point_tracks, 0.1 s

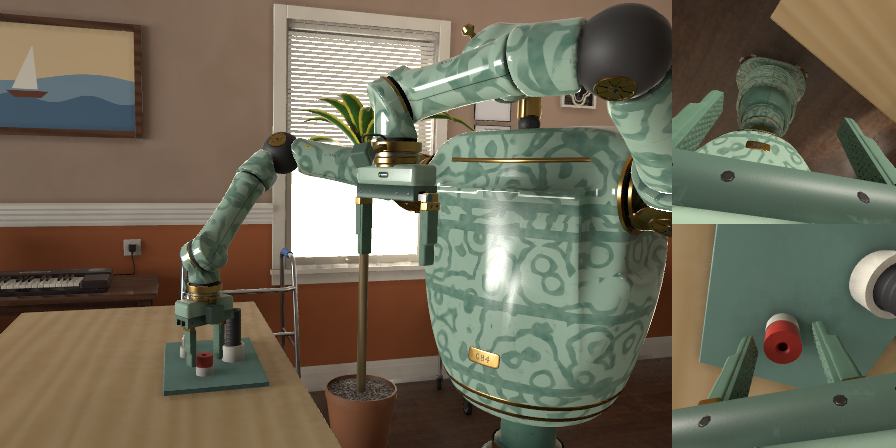R -266 269 1143, -2 99 10, 66 -7 75, 54. L 81 38 792, -2 99 10, -64 -9 76, 110. Base. Camera 432, 2 -99 -10
0: (203.8, 297.5, 1.130)
1: (188.5, 359.9, 1.115)
2: (219.0, 351.2, 1.170)
10: (395.1, 164.0, 0.780)
11: (361.5, 244.4, 0.841)
12: (428.1, 255.9, 0.742)
base: (0.000, 0.000, 0.000)

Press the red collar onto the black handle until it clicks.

0: (203.8, 297.4, 1.129)
1: (197.1, 357.4, 1.129)
2: (211.0, 353.4, 1.154)
10: (395.1, 164.1, 0.780)
11: (361.5, 244.4, 0.841)
12: (428.2, 255.9, 0.742)
